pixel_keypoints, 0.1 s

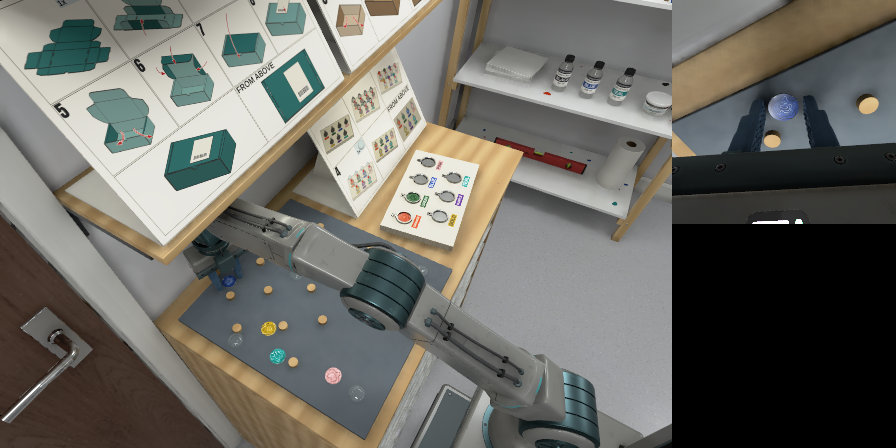R -229 115 891, 4 66 75, 78 -49 39, 37. Base. Camera 763, -4 -65 -76

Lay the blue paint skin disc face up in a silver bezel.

R378528502380591502403570502 B500500500
